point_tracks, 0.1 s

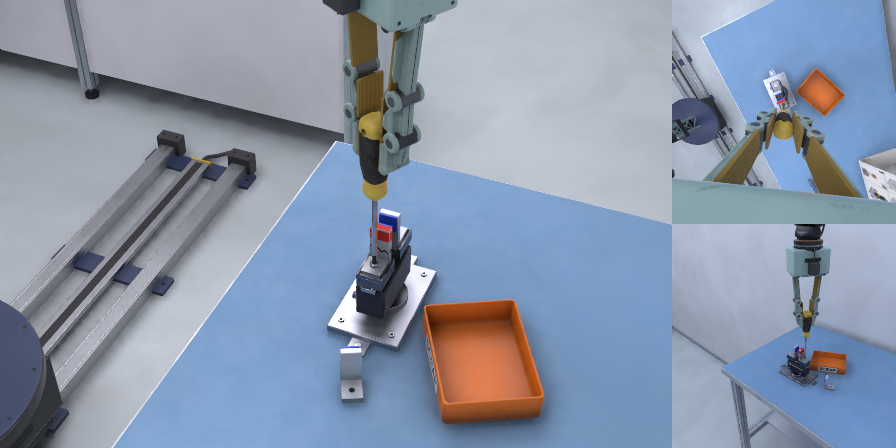R 47 -87 1043, 1 76 65, 59 52 -62, 30. Camera 881, -1 -76 -65
0: (382.7, 36.5, 0.965)
1: (365.3, 127.5, 1.059)
2: (395.6, 150.4, 1.027)

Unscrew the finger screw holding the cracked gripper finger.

0: (381.5, 38.5, 0.968)
1: (370.9, 137.3, 1.050)
2: (387.5, 143.4, 1.042)
